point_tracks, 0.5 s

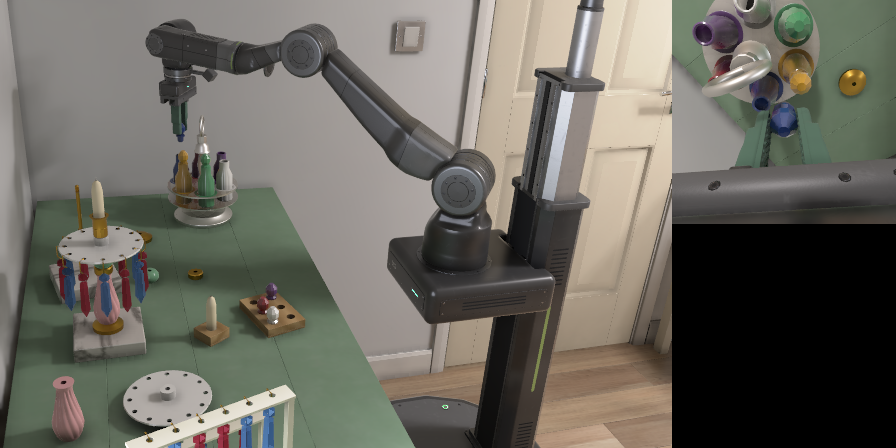R -387 -240 1900, -5 91 42, -23 40 -89, 23. Base. Camera 867, 6 -90 -43
0: (177.4, 78.7, 1.850)
1: (182.5, 123.9, 1.919)
2: (175.4, 128.9, 1.881)
base: (0.000, 0.000, 0.000)

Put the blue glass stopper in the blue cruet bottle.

0: (177.5, 87.3, 1.894)
1: (180.8, 132.3, 1.954)
2: (177.3, 134.7, 1.936)
